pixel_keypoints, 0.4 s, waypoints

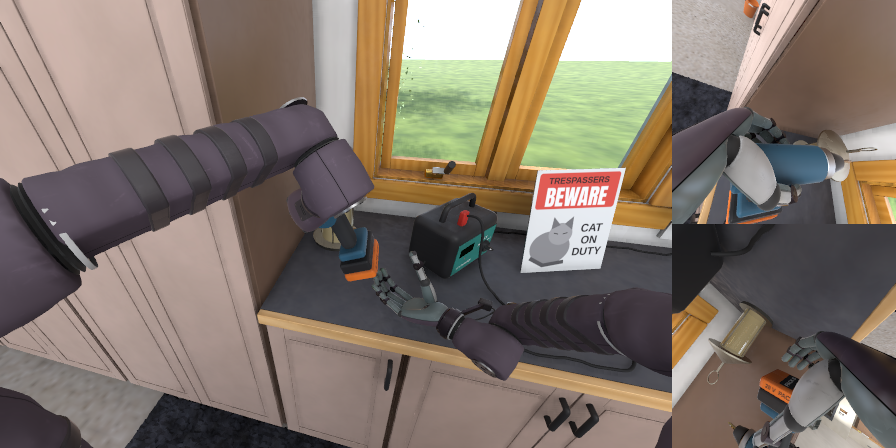R 146 99 658, -51 -84 20, -44 45 78, 104, tips 15 -17 139, 21 102 141, 4 101 141, -12 102 136, -27 105 121. L -15 -58 580, 38 -14 92, 85 -34 -40, 46, tips 10 -11 140, 21 -73 141, 3 -71 140, -13 -67 136, -28 -68 121. Camera 606, 0 -84 -54

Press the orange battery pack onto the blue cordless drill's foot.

R605611510575552471557563517t500500500i500501499m500500500r500501500l501500500 L474468535510461536489470524t515465492i499521494m501512496r500505499l500503500
